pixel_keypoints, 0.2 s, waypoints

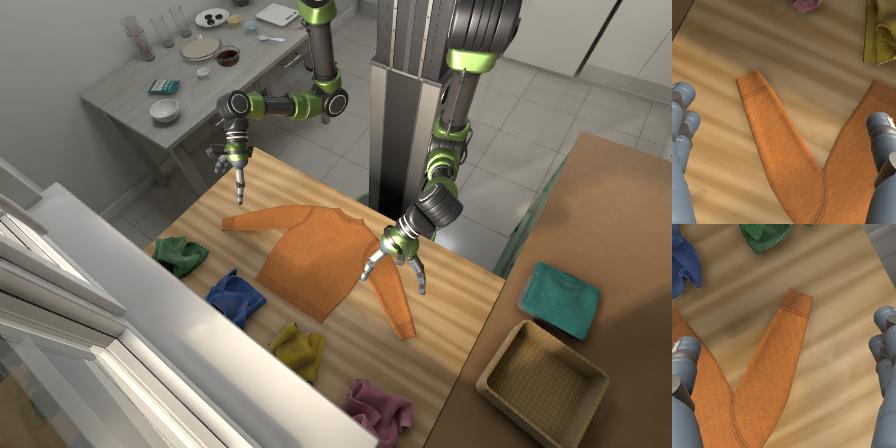R -327 -124 1077, -36 70 62, -54 -70 47, 126, tips 0 -75 146, 12 74 147, -12 74 147. L 143 143 874, -5 87 48, -97 -16 18, 126, tips 0 74 146, 12 -73 147, -12 -73 147. Base. Camera 1833, -7 -53 -85

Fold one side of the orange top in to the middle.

R401391500 L564527500532579500582594504t500488500i500512500m500512500 B500500500
